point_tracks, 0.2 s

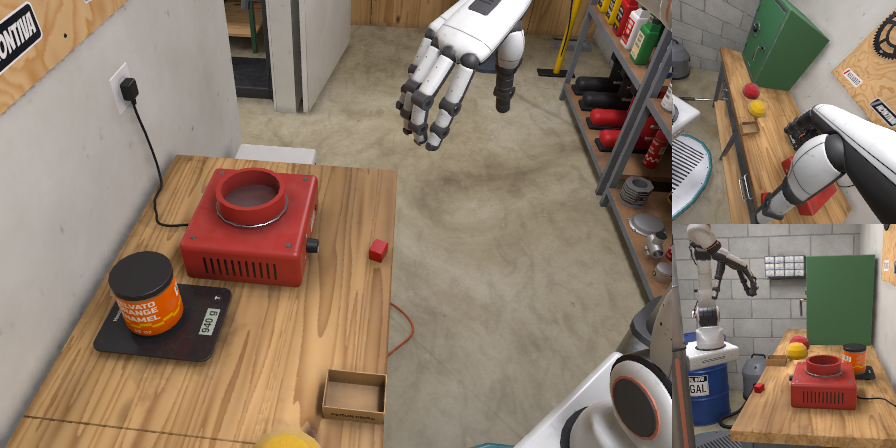R 199 -158 801, 0 74 67, -79 40 -45, 136, tips 21 -16 175, 30 148 177, 6 149 178, -18 150 173, -40 147 146. Camera 1705, 1 -74 -68
0: (482.4, 40.3, 0.720)
1: (501.1, 102.2, 0.836)
2: (430.2, 135.0, 0.765)
3: (0.021, -0.016, 0.175)
4: (0.030, 0.148, 0.177)
5: (0.006, 0.149, 0.178)
6: (-0.018, 0.150, 0.173)
7: (-0.040, 0.147, 0.146)

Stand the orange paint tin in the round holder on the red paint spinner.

0: (461.6, 44.8, 0.727)
1: (485.7, 109.0, 0.838)
2: (410.6, 138.4, 0.769)
